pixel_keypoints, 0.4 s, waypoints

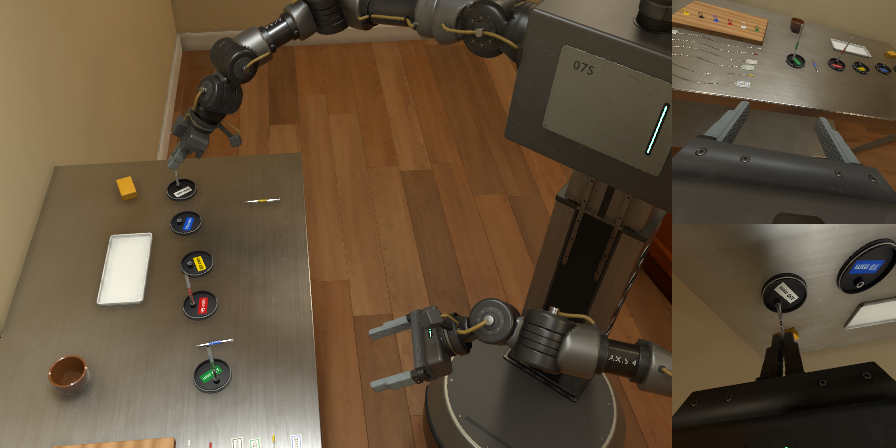R -366 -140 1551, -58 64 51, 16 70 -70, 5. L 71 227 1155, -87 35 36, 1 -71 70, 93. Camera 1961, -1 -70 -71

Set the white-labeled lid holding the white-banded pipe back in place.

R364350500338403499338411502 L606669500
